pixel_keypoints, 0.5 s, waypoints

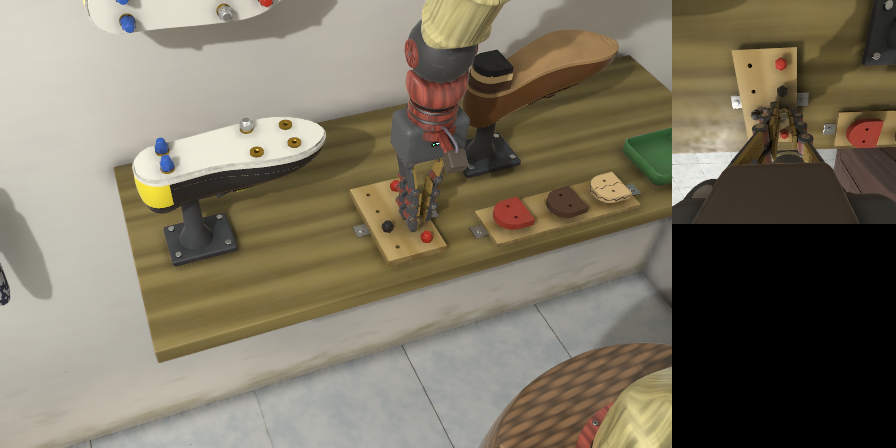R 120 -20 1058, -2 68 73, 94 -24 25, 14. Camera 787, 1 -69 -72

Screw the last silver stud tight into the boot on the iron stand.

R589304427573418430586402437
